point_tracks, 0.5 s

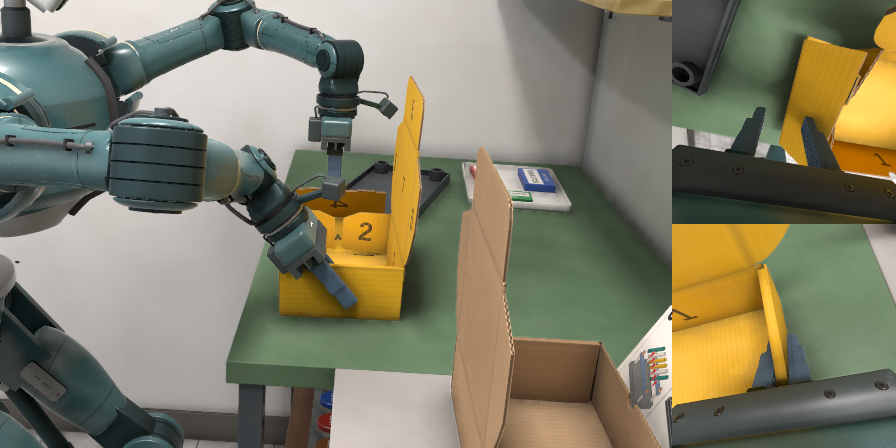R 14 94 1177, 61 75 25, -1 33 -94, 10. L -4 -61 1460, -5 96 29, -1 29 -96, 44. Base. Camera 1293, 5 -95 -32
0: (289.2, 226.3, 1.146)
1: (345.6, 289.5, 1.191)
2: (345.5, 298.6, 1.162)
10: (336.2, 113.9, 1.425)
11: (332.3, 191.0, 1.430)
12: (332.7, 181.2, 1.491)
base: (0.000, 0.000, 0.000)

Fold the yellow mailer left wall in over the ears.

0: (284.9, 246.1, 1.153)
1: (344.1, 306.5, 1.195)
2: (343.9, 315.5, 1.167)
10: (336.9, 120.7, 1.400)
11: (334.3, 197.1, 1.359)
12: (334.0, 196.1, 1.452)
